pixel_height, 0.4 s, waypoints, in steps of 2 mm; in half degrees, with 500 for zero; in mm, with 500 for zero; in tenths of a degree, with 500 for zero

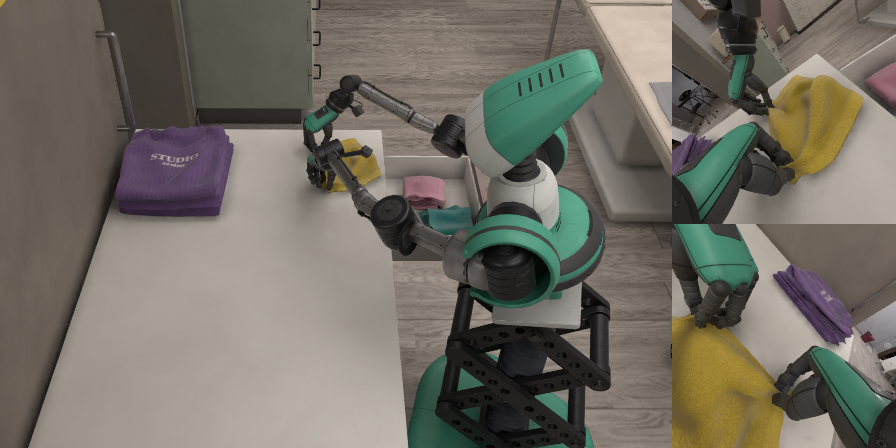R -42 1321 1799, -1 100 0, -93 -1 -36, 1, tips 16 35 125, 22 51 126, 9 52 126, -13 47 121, -28 49 110. L -10 1321 1640, 1 100 3, 17 3 -99, 1, tips 15 -38 124, 21 -52 126, 4 -56 125, -13 -47 122, -28 -49 109. Base. Camera 2139, 1 67 74, 100 -1 0

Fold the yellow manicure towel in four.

R318146414500500499499t505543476i497477487m496487493r500500500l500500500 L327177420500500500499t505459477i497526487m501510495r500499500l500500500 B500500500
